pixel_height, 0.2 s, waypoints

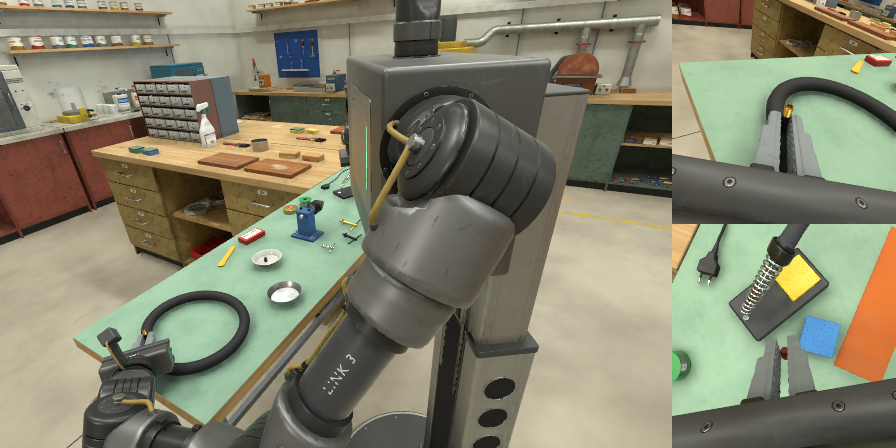R 49 452 1287, -2 86 51, 100 -3 9, 9. L -424 531 543, -37 26 89, 92 0 38, 9. Base. Camera 568, -2 46 89, 100 5 0

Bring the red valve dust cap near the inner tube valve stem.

R340174123491488498491 L145339038500500500491 B500500500
